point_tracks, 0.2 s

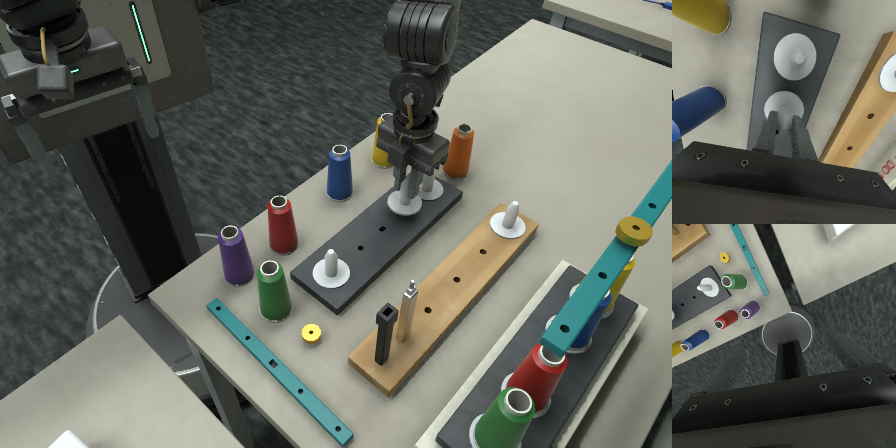R -274 -93 598, 0 67 75, -82 43 -38, 110. L 124 -65 904, 0 67 74, 74 50 -45, 19. Base. Camera 715, 0 -67 -75
0: (57.6, 47.8, 0.509)
1: (152.8, 123.0, 0.623)
2: (41.4, 164.1, 0.574)
10: (412.9, 131.2, 0.815)
11: (414.6, 191.1, 0.895)
12: (396.6, 180.6, 0.913)
base: (0.000, 0.000, 0.000)

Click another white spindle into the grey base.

0: (57.2, 48.2, 0.509)
1: (152.5, 123.3, 0.623)
2: (41.1, 164.5, 0.574)
10: (413.1, 131.8, 0.817)
11: (412.3, 190.0, 0.900)
12: (399.4, 182.4, 0.913)
base: (0.000, 0.000, 0.001)
